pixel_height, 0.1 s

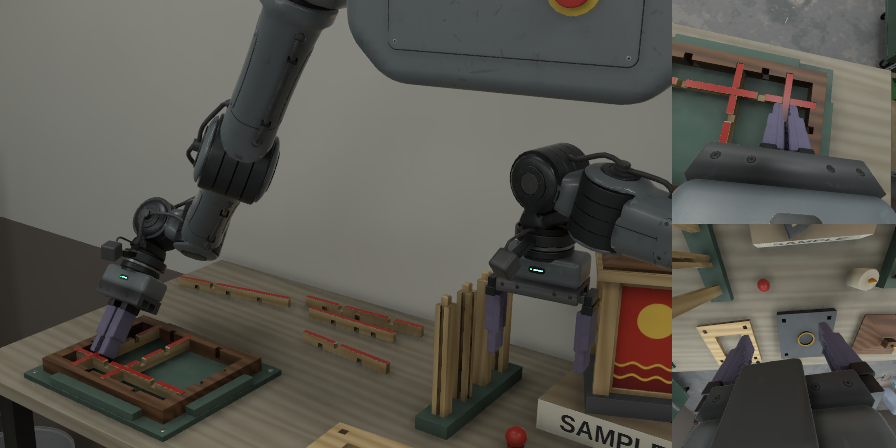R 237 483 999, 0 100 0, 86 0 -51, 94. L -350 626 1300, -37 79 -50, -80 1 60, 8. Base. Camera 660, 0 31 95, 100 0 0

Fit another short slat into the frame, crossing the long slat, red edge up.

R537348178 L104349031500500500511 B500500500
